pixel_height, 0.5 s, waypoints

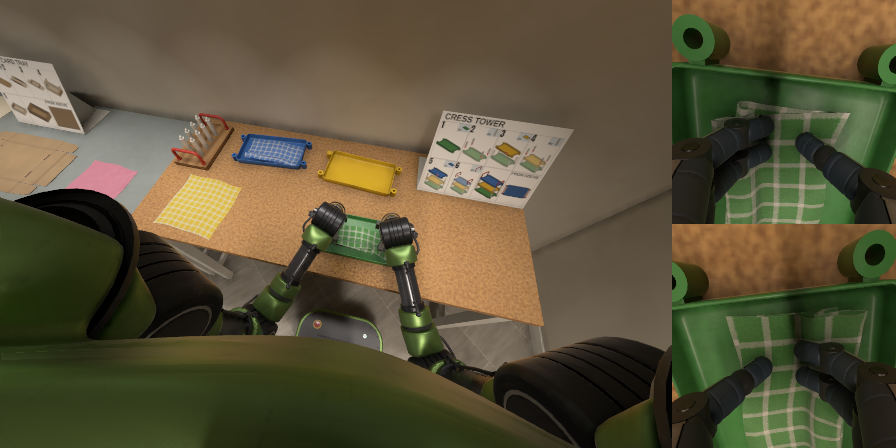R 172 750 317, 0 100 0, -25 0 -97, 17, tips 0 -18 146, 12 16 146, -12 16 147. L -5 750 359, 0 100 0, 21 0 98, 17, tips 0 18 146, 12 -16 147, -12 -16 147. Base. Camera 775, 0 89 46, 100 0 0

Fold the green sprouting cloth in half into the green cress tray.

R383240033500500500516t500492500i500508500m500509500 L334229034500500500516t500508500i500492500m500492500 B500500500
